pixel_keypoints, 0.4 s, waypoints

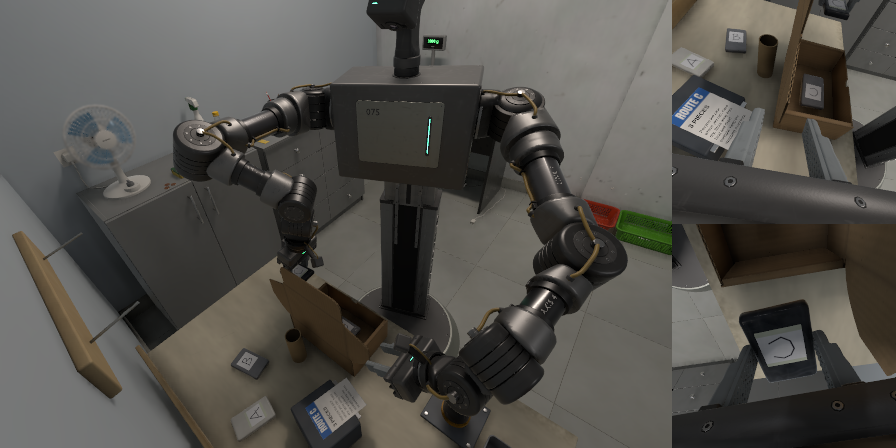R -113 134 931, -10 68 73, -59 54 -59, 57. L 91 278 670, -56 16 82, 66 -52 55, 40. Base. Camera 831, -10 -78 -62

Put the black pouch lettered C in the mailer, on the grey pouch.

R506587424510610430493635436 L587715500 B500500500
